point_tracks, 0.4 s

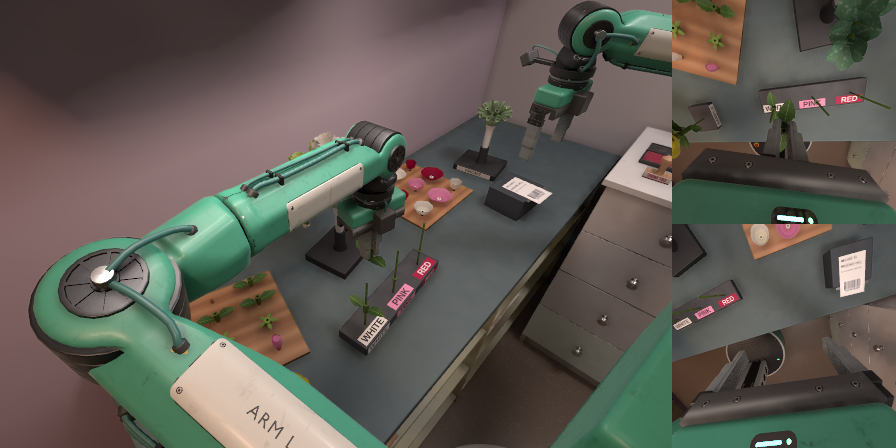R 419 -162 706, 3 76 65, 80 -41 43, 110. L 63 48 650, 3 76 65, 84 -38 39, 10. Base. Camera 687, -3 -76 -65
0: (565.6, 82.7, 0.628)
1: (523.5, 153.4, 0.678)
2: (558.8, 133.7, 0.734)
10: (371.0, 197.0, 0.572)
11: (375.1, 245.6, 0.656)
12: (362.2, 252.1, 0.644)
base: (0.000, 0.000, 0.000)

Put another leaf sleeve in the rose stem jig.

0: (565.7, 82.7, 0.628)
1: (523.6, 153.4, 0.678)
2: (558.8, 133.7, 0.734)
10: (399.9, 187.6, 0.610)
11: (398.7, 233.8, 0.696)
12: (390.8, 241.2, 0.681)
